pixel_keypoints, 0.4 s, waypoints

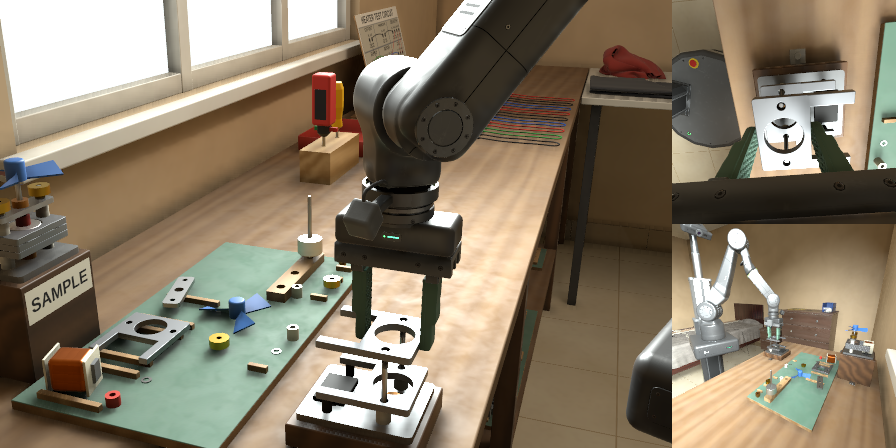R 58 104 718, -1 94 35, -94 -12 32, 53. Base. Camera 466, 0 -94 -35

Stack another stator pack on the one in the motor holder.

R562514511588692513527674508 B500500500
